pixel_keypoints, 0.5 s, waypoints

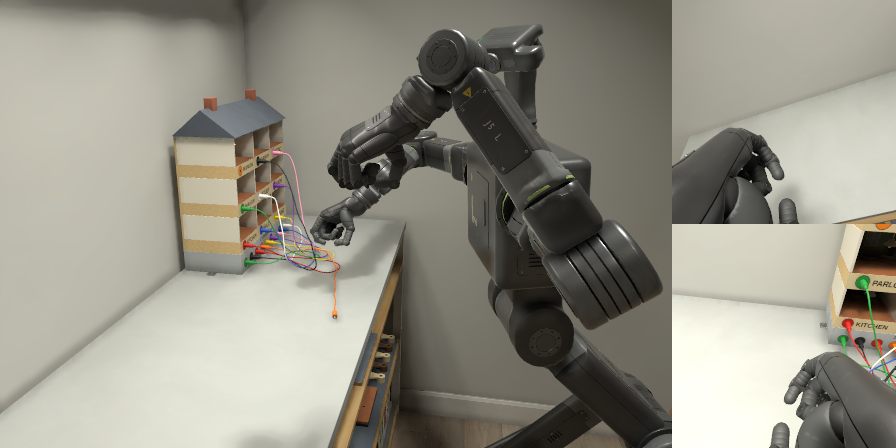R -15 57 1396, -16 96 -25, -93 -7 35, 10, tips 17 29 106, 17 65 108, 6 43 74, -10 40 66, -21 39 59. L 44 -47 828, 1 83 56, 100 0 -2, 10, tips 17 -29 106, 18 -65 108, 6 -43 74, -10 -40 66, -21 -39 59. Base. Camera 602, -1 -95 -30

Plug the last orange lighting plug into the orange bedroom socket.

R500538467507612468490612461t499500500i500499500m500500500r500500500l500500500 L531336500537450500520450500t499500500i500500500m500500500r500500499l500500499 B500500500
